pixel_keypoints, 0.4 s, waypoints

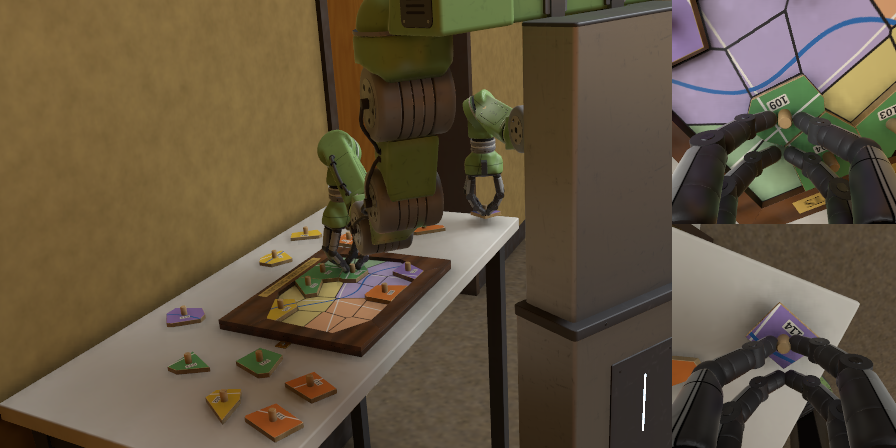R 376 -40 1892, 10 94 33, 98 -4 -17, 7, tips 18 -12 146, 18 12 147, -18 6 146, -18 -5 146. L 26 86 1655, 7 95 32, -86 22 -46, 14, tips 18 15 146, 18 -14 146, -18 -10 146, -18 8 146. Base. Camera 657, -10 -94 -32

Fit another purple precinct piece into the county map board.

R632393476629463476637463475t500508497i500489496m500492496r500509496 L504467495498549493517540497t500507500i500491500m500487500r500515500 B500500500
